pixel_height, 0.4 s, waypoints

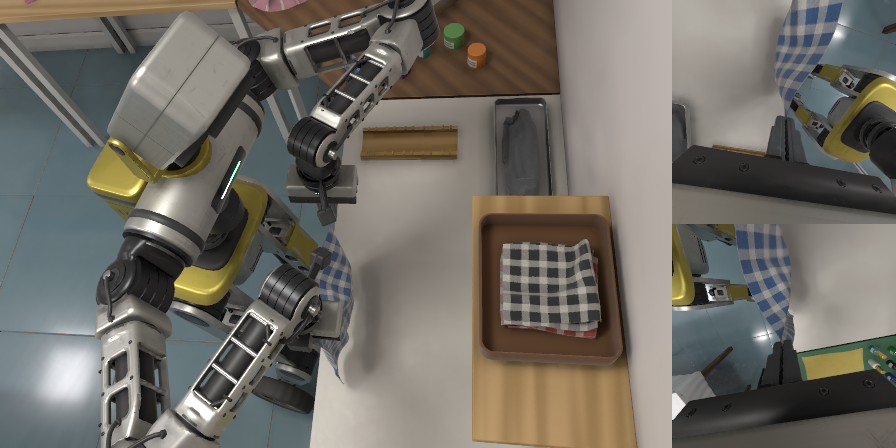R -199 915 284, -7 100 4, 99 7 -13, 2. L -175 926 506, -7 100 -4, -99 -6 8, 2. Base. Camera 1222, -15 88 46, 98 17 0

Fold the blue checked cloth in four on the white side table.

R310335300500497499499 L325211300505502500498 B500500500
